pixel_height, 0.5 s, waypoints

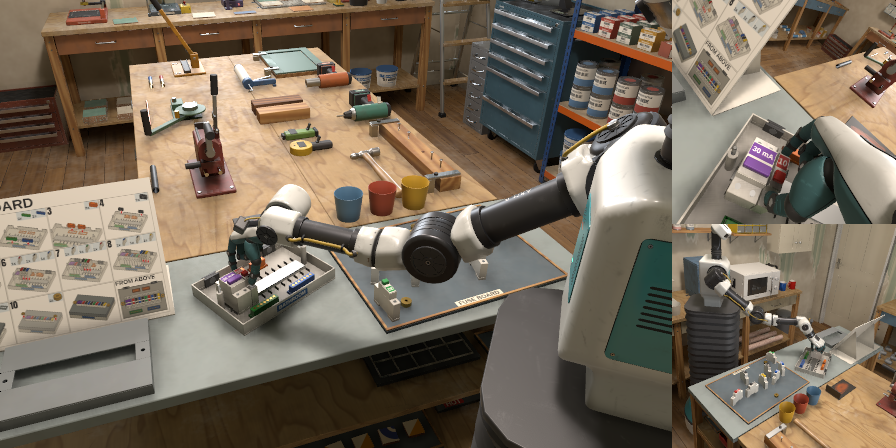R -210 741 979, -15 98 -15, -71 0 70, 31, tips 15 15 124, 15 76 125, 7 45 62, -10 43 56, -22 42 51. Base. Camera 812, 0 53 85, 100 1 0

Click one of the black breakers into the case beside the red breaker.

R253258105500499499507t500496500i500507500m500499510r500498508l500498507 B499499500
